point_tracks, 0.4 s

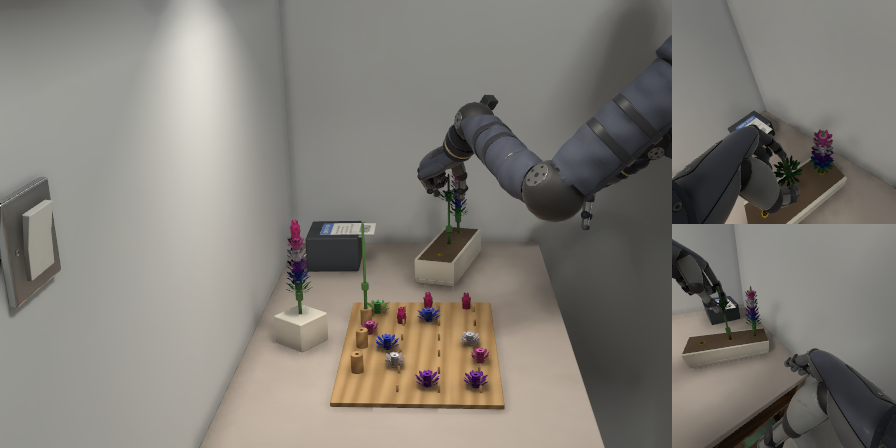R 466 -15 1786, -41 91 5, -49 -27 83, 96, tips 15 -12 123, 21 106 124, 4 106 125, -13 107 122, -28 104 102. L 228 -63 1781, 28 75 60, 83 13 -54, 25, tips 14 -20 124, 15 -75 125, 6 -45 63, -10 -43 56, -22 -41 51. Camera 652, -5 -95 -30
0: (589.0, 161.6, 1.779)
1: (584.6, 223.2, 1.738)
2: (544.4, 208.3, 1.834)
3: (0.015, -0.012, 0.123)
4: (0.021, 0.106, 0.124)
5: (0.004, 0.106, 0.125)
6: (-0.013, 0.107, 0.122)
7: (-0.028, 0.104, 0.102)
10: (434.9, 144.4, 1.708)
11: (457.3, 193.0, 1.769)
12: (437.3, 190.5, 1.793)
13: (0.014, -0.020, 0.124)
14: (0.015, -0.075, 0.125)
15: (0.006, -0.045, 0.063)
16: (-0.010, -0.043, 0.056)
17: (-0.022, -0.041, 0.051)

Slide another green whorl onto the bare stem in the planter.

0: (589.1, 161.6, 1.779)
1: (584.6, 223.2, 1.738)
2: (544.5, 208.2, 1.834)
10: (435.8, 168.6, 1.723)
11: (454.4, 215.5, 1.788)
12: (441.4, 213.6, 1.804)
13: (0.016, -0.030, 0.123)
14: (0.016, -0.064, 0.124)
17: (-0.021, -0.041, 0.052)
